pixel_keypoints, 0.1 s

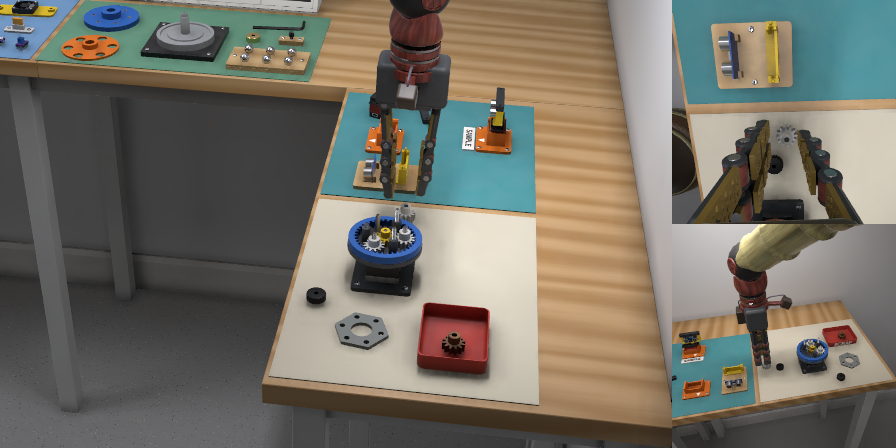R 95 -61 1520, -3 83 56, 99 9 -9, 30. Camera 849, 2 -83 -56

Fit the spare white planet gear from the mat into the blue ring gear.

R576313500552428501589433500
